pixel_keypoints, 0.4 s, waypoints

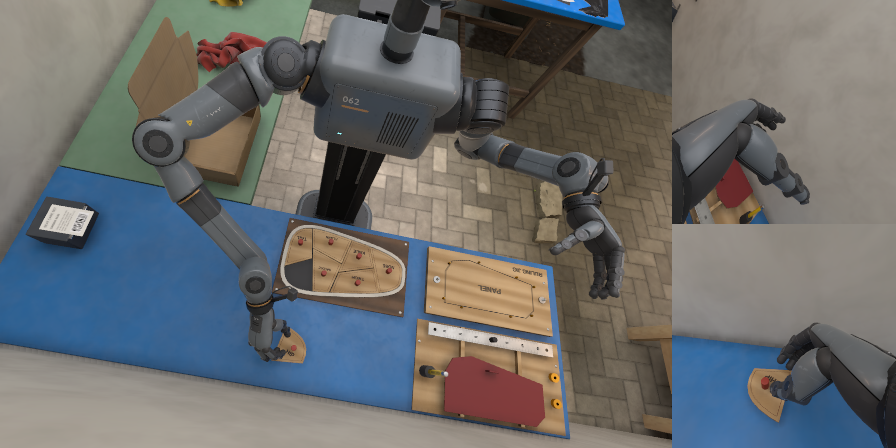R -141 313 846, 36 51 78, -36 85 -38, 29, tips 17 24 124, 26 69 124, 6 70 125, -13 40 66. L 469 88 609, -66 70 -26, -75 -65 14, 96, tips 17 13 122, 29 -106 123, 6 -107 125, -18 -107 121. Base. Camera 992, 13 -37 -92

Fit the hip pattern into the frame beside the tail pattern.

R426661520453666516447689521t500500500i500500500m500499500r500500500 L771501500 B500500500
